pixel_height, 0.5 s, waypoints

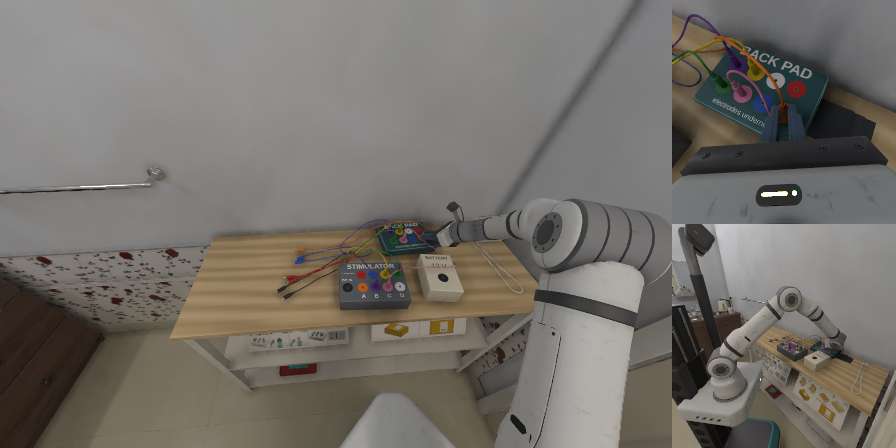R 337 605 581, -43 70 56, 79 0 61, 10. Base. Head 46 43. Camera 663, 0 68 73, 100 0 0

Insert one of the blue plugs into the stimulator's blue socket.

R429235069495503501515
